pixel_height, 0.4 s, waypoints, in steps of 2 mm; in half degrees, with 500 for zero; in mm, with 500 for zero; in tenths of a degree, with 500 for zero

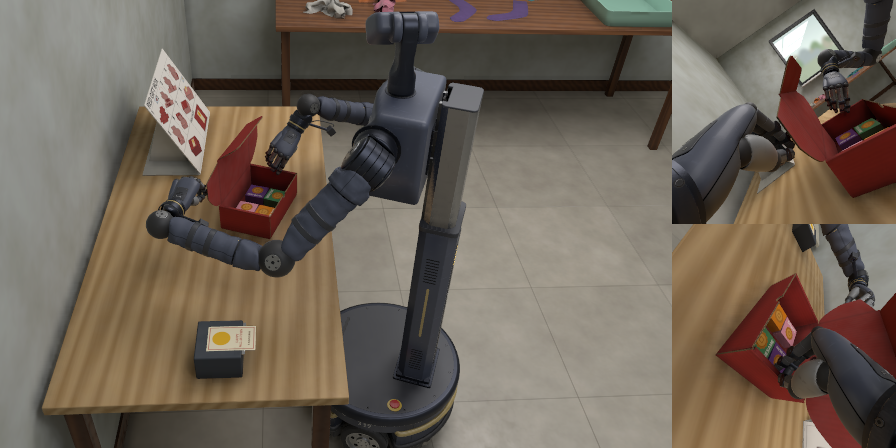R -137 1197 1772, -39 92 10, -28 -1 -96, 0, tips 9 43 123, 22 55 127, 4 53 125, -13 47 122, -27 49 110. L -336 1128 1525, 19 67 72, -17 74 -65, 0, tips 15 -41 125, 21 -53 126, 4 -51 126, -12 -53 121, -27 -53 109. Base. Camera 2069, 3 62 78, 100 -4 0

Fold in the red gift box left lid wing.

R277171428501500497500t506510497i498486495m500497499r500500500l500500500 L225196467513495497501t500495498i500502499m500501499r500501500l500500500 B500500500
